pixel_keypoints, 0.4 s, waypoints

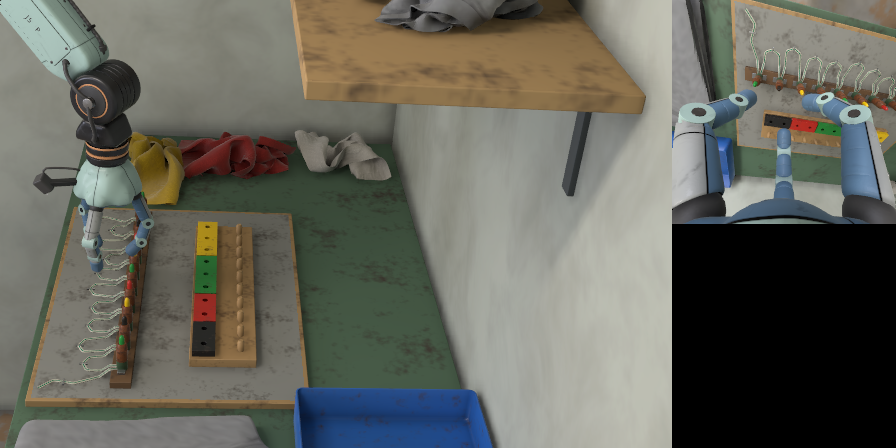R -336 36 1605, -8 86 50, 24 -47 85, 53, tips 0 -42 147, 27 16 147, -27 16 147. Base. Camera 1861, 8 -86 -50

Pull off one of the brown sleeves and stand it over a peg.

R279488500272605506288581492t500520500i491495500m509495500
